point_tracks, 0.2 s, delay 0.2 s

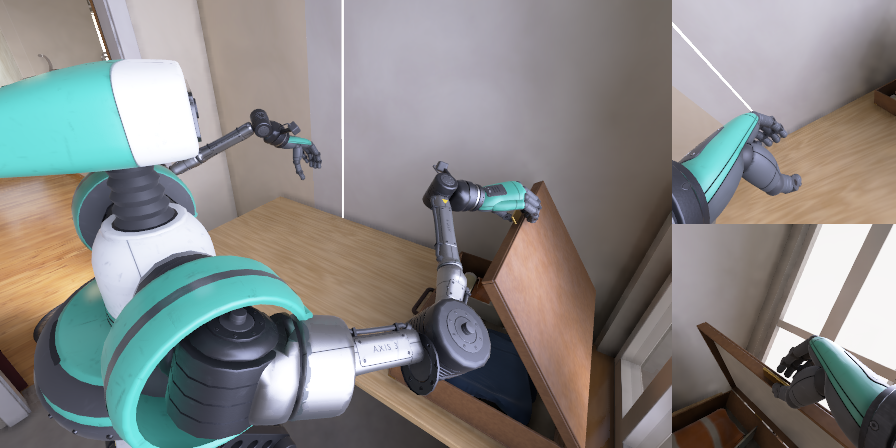R 424 -24 748, 65 53 55, 76 -46 -45, 16, tips 15 31 125, 21 62 126, 4 62 125, -12 63 121, -27 65 109. L -84 -173 1032, 26 82 52, -57 56 -60, 61, tips 15 -9 124, 21 -85 125, 4 -85 125, -13 -85 122, -28 -88 109. Base. Camera 785, -1 -86 -50
0: (497.8, 181.8, 0.682)
1: (508.7, 216.2, 0.756)
2: (524.5, 208.8, 0.740)
3: (0.015, 0.031, 0.125)
4: (0.021, 0.062, 0.126)
5: (0.004, 0.062, 0.125)
6: (-0.012, 0.063, 0.121)
7: (-0.027, 0.065, 0.109)
10: (296.9, 133.3, 0.970)
11: (300.9, 175.1, 1.007)
12: (316.5, 163.4, 1.057)
13: (0.015, -0.009, 0.124)
14: (0.021, -0.085, 0.125)
15: (0.004, -0.085, 0.125)
16: (-0.013, -0.085, 0.122)
17: (-0.028, -0.088, 0.109)
base: (0.000, 0.000, 0.000)

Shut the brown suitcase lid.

0: (474.9, 190.0, 0.721)
1: (490.4, 222.5, 0.790)
2: (503.6, 214.9, 0.776)
3: (0.015, 0.033, 0.124)
4: (0.021, 0.062, 0.125)
10: (297.0, 133.3, 0.970)
11: (301.0, 175.1, 1.007)
12: (316.6, 163.4, 1.057)
14: (0.021, -0.086, 0.125)
17: (-0.028, -0.087, 0.109)
